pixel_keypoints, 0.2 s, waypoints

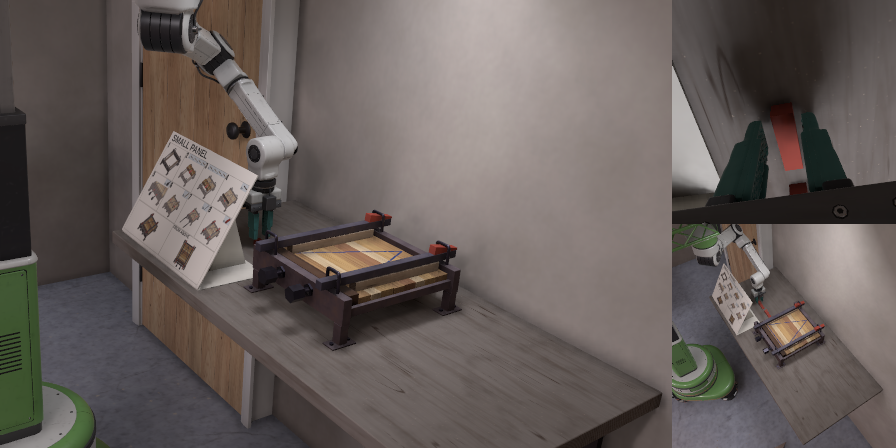R -203 23 2178, -8 93 35, 78 -16 61, 31. Base. Camera 842, 8 -93 -35

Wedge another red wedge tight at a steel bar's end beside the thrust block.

R426456503415522503431517503 B500500500
